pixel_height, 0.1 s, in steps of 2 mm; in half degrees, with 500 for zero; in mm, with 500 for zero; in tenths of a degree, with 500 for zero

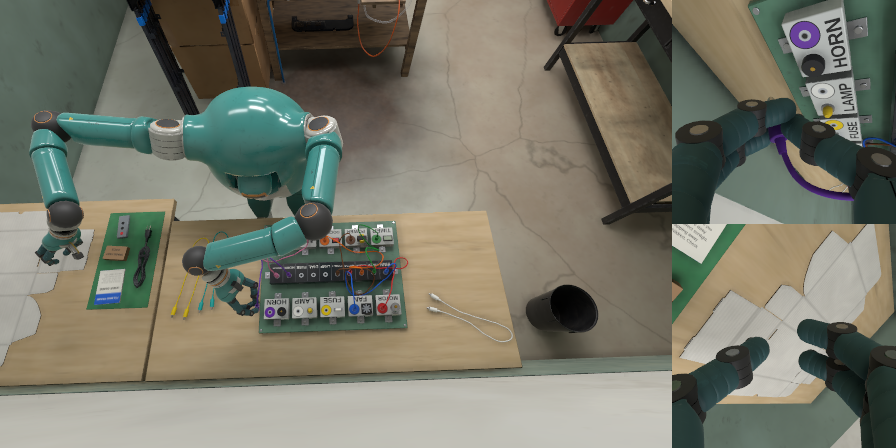R -852 934 281, -60 76 -24, -44 -57 -69, 18, tips 0 -18 146, 12 17 147, -12 17 147. L -247 956 137, 41 86 -32, 38 16 91, 0, tips 0 7 143, 12 -1 144, -12 -15 147. Base. Camera 1951, -1 93 38, 100 1 0

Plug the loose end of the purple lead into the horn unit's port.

R059254508500500500501t500500500i500500500m500500500 L259304485519510483500t500489495i500505497m500514494 B500500500
